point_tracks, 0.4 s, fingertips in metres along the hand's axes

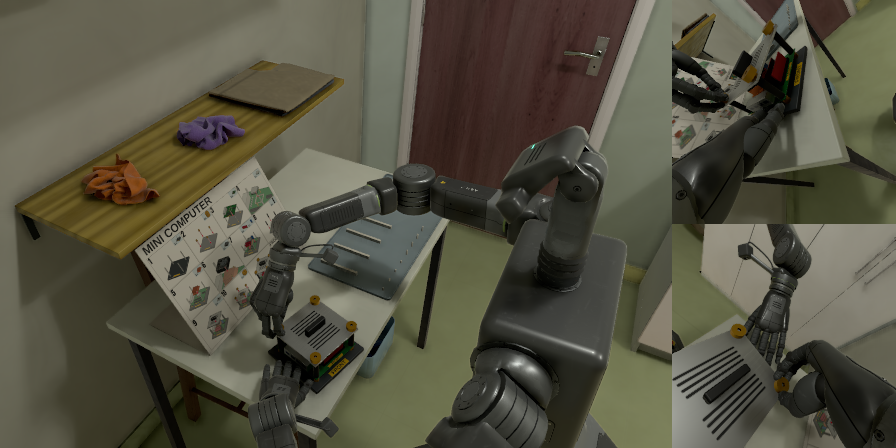R -123 225 1131, 0 78 63, -39 58 -71, 10, tips 5 35 123, 25 57 124, 7 63 126, -10 43 56, -22 42 51. L -113 399 1089, -18 69 70, -14 68 -72, 30, tips 55 -104 74, 26 -143 97, 4 -153 102, -18 -145 97, -40 -123 85. Base. Camera 990, 0 -77 -64
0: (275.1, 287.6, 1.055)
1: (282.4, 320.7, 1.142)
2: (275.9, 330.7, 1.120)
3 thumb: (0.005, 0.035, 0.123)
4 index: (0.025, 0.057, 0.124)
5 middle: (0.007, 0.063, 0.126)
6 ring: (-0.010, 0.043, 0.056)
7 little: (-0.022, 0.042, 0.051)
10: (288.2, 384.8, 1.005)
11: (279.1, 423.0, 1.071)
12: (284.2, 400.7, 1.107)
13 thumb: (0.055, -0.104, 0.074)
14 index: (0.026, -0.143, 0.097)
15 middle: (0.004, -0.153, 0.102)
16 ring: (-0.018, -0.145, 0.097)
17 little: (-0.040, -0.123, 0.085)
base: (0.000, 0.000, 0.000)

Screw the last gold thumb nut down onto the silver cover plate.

0: (273.6, 282.1, 1.045)
1: (281.3, 315.5, 1.132)
2: (274.2, 326.2, 1.109)
3 thumb: (0.005, 0.033, 0.123)
4 index: (0.025, 0.058, 0.124)
5 middle: (0.006, 0.065, 0.126)
6 ring: (-0.010, 0.042, 0.056)
10: (289.2, 386.9, 1.016)
11: (280.5, 425.3, 1.079)
12: (284.2, 410.3, 1.106)
14 index: (0.030, -0.134, 0.106)
15 middle: (0.006, -0.140, 0.114)
17 little: (-0.040, -0.122, 0.085)
